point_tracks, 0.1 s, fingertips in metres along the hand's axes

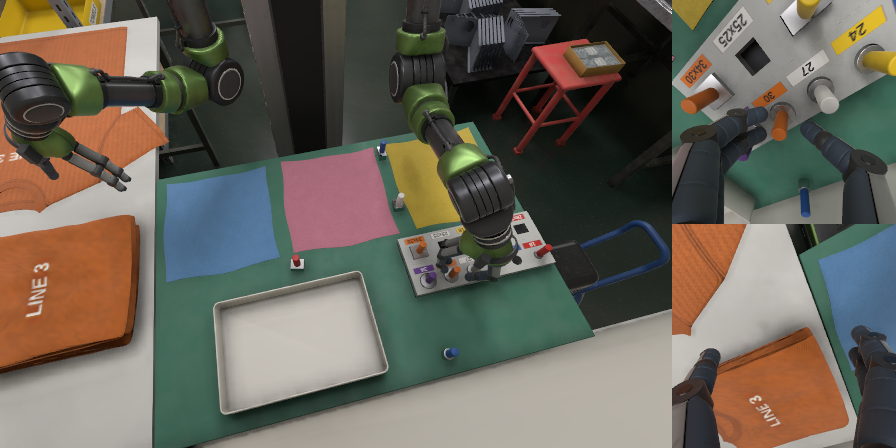R -504 -94 677, 0 46 89, 99 11 -5, 126, tips 0 -75 146, 12 74 147, -12 74 147. L 251 93 684, -11 48 87, 87 47 -15, 33, tips 0 25 145, 12 -24 146, -12 -25 146. Base. Camera 707, 0 -46 -89
0: (38.9, 135.1, 0.571)
1: (51.0, 172.8, 0.681)
2: (120.0, 180.0, 0.673)
3 thumb: (0.000, -0.075, 0.146)
4 index: (0.012, 0.074, 0.147)
5 middle: (-0.012, 0.074, 0.147)
10: (487.5, 243.6, 0.580)
11: (470.1, 275.1, 0.680)
12: (446.2, 262.5, 0.688)
13 thumb: (0.000, 0.025, 0.145)
14 index: (0.012, -0.024, 0.146)
15 middle: (-0.012, -0.025, 0.146)
base: (0.000, 0.000, 0.000)

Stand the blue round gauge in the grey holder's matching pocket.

0: (38.9, 135.1, 0.570)
1: (51.0, 172.8, 0.681)
2: (120.0, 180.0, 0.673)
10: (494.1, 238.8, 0.555)
11: (475.0, 272.3, 0.655)
12: (450.1, 259.3, 0.663)
15 middle: (-0.012, -0.024, 0.146)
